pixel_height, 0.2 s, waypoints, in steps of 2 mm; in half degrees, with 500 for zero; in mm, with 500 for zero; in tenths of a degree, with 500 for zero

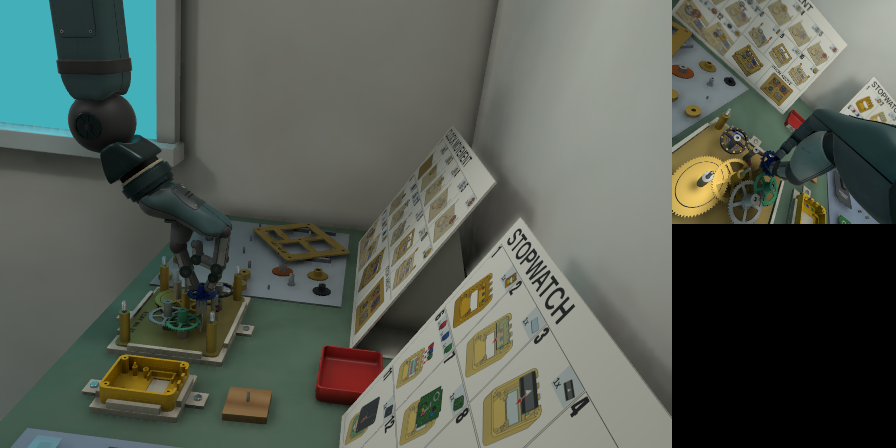R -143 344 695, 4 100 0, 99 -4 -10, 0, tips 15 35 124, 16 56 126, 6 44 64. Base. Camera 1230, 3 33 94, 100 -10 0

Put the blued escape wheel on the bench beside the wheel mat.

R203265454500500500499t501504499i501496499m500500501
